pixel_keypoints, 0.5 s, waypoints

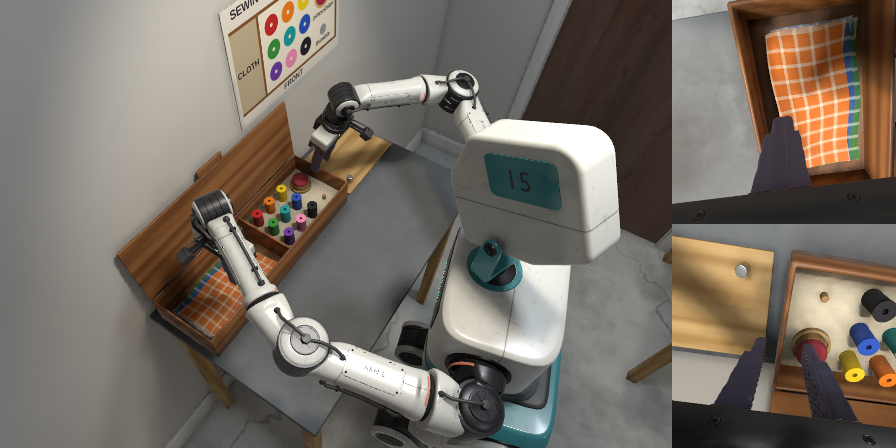R -43 -172 1330, -23 44 87, -55 68 -49, 42. L -231 123 1107, -1 58 81, -83 -46 31, 0. Base. Camera 1107, 1 -58 -81

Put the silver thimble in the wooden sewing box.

R522361516516391513505408517 L390536500 B500500500
